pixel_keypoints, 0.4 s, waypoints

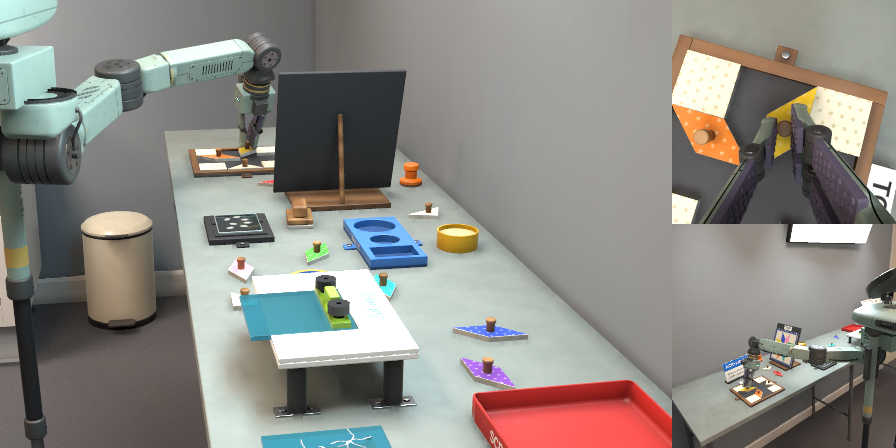R -214 -207 2449, -19 75 63, 89 -13 43, 12. Base. Camera 589, 1 -95 -30

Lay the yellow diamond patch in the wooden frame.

R418315502408376503415375500 B500501500
